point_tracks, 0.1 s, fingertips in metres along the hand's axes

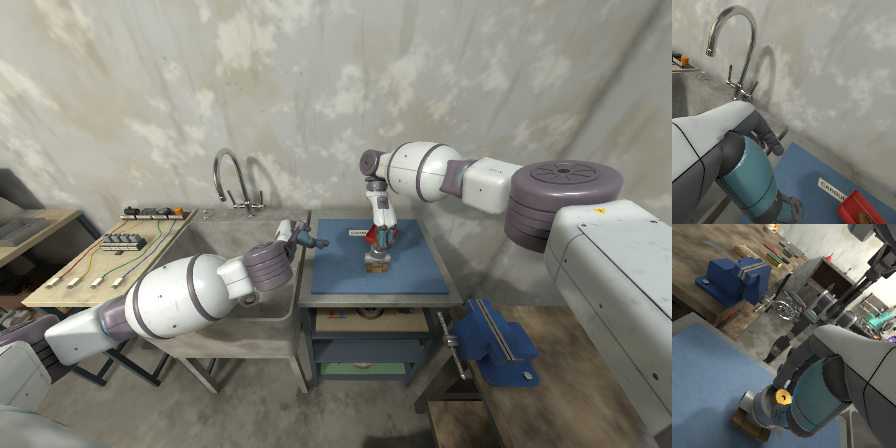R 149 58 749, -3 78 62, 5 62 -78, 21, tips 22 36 153, 34 77 154, 9 79 155. L -67 36 697, 62 11 77, 66 46 -59, 45, tips 21 -13 153, 21 -103 155, 9 -55 92. Camera 655, 0 -78 -62
0: (385.5, 211.0, 0.675)
1: (378.2, 236.2, 0.766)
2: (380.8, 244.6, 0.733)
3 thumb: (0.022, 0.036, 0.153)
4 index: (0.034, 0.077, 0.154)
5 middle: (0.009, 0.079, 0.155)
10: (282.4, 231.7, 0.605)
11: (319.8, 240.0, 0.678)
12: (307.4, 229.7, 0.717)
13 thumb: (0.021, -0.013, 0.153)
14 index: (0.021, -0.103, 0.155)
15 middle: (0.009, -0.055, 0.092)

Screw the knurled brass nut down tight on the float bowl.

0: (384.8, 211.1, 0.675)
1: (374.8, 236.1, 0.766)
2: (383.9, 244.9, 0.733)
3 thumb: (0.022, 0.033, 0.153)
4 index: (0.034, 0.081, 0.155)
5 middle: (0.009, 0.082, 0.155)
10: (282.3, 231.7, 0.605)
11: (319.7, 239.9, 0.678)
12: (307.4, 229.7, 0.716)
13 thumb: (0.021, -0.014, 0.153)
